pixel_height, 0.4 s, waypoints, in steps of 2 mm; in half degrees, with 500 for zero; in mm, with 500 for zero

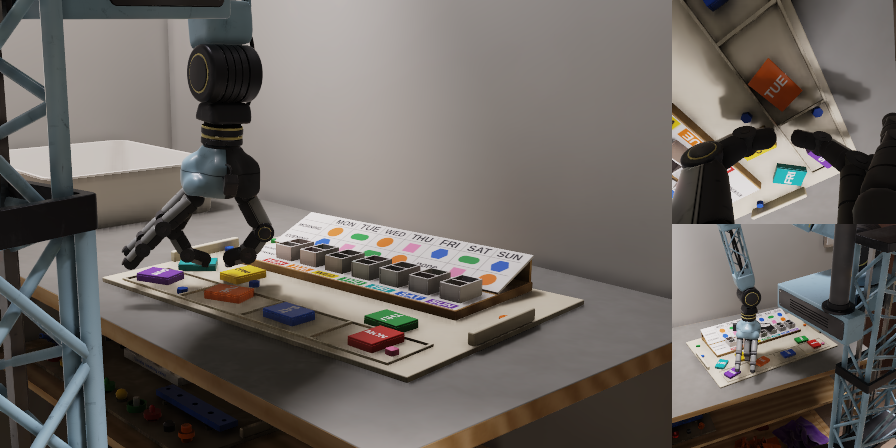R -175 355 1336, -7 100 2, -97 -6 -22, 17, tips 0 -21 158, 30 124 158, 0 19 161, -30 124 158. Camera 1199, 0 22 98, 100 0 0

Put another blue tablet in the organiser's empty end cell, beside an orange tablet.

R180276416497465499501t500500500i500501499m500499500r500501499
